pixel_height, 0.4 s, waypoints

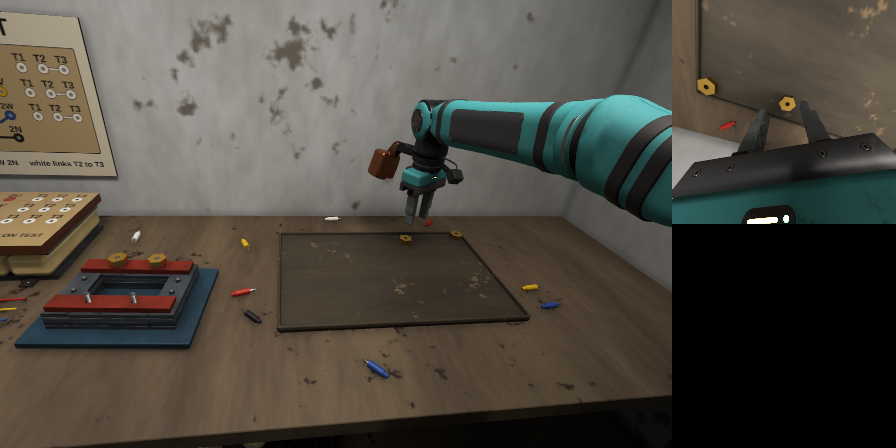R 219 374 737, 0 100 0, -75 0 -66, 44. Camera 465, 3 48 87, 100 -7 0

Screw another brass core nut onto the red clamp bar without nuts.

R457217071500447500500
